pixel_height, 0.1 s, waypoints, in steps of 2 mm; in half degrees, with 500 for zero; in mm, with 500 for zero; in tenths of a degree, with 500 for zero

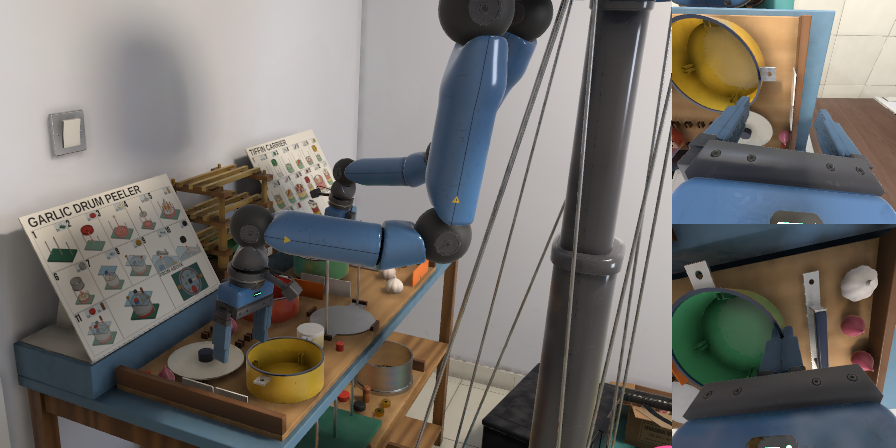R 5 618 1755, -15 99 7, 41 0 91, 4. L -154 556 1043, -11 99 3, -57 -3 -82, 92. Base. Camera 1480, 1 30 95, 100 -3 0

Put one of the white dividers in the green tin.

R332233451501486501496 L230345457480488494460 B500500500
